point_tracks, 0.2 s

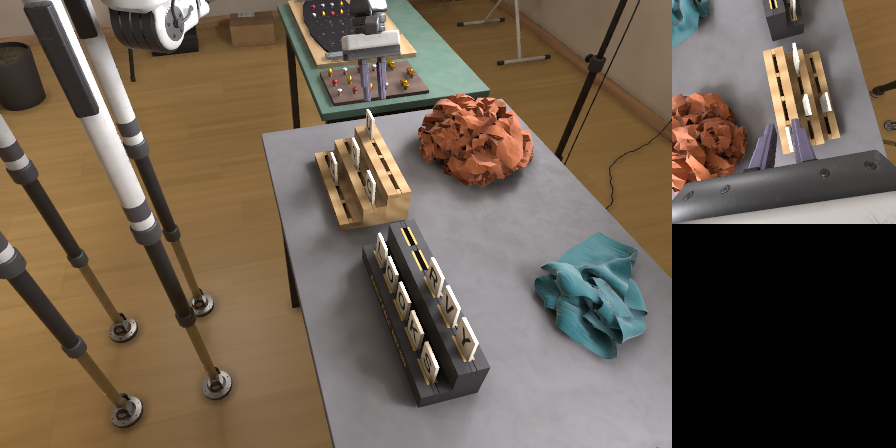R 82 -276 979, 11 93 35, -97 18 -17, 22. Base. Camera 710, 0 -69 -72
0: (368.8, 32.6, 0.937)
1: (382.9, 92.0, 0.983)
2: (364.2, 94.5, 0.976)
base: (0.000, 0.000, 0.000)

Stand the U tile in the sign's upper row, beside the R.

0: (366.4, 39.0, 0.965)
1: (380.0, 96.5, 1.010)
2: (361.8, 99.0, 1.003)
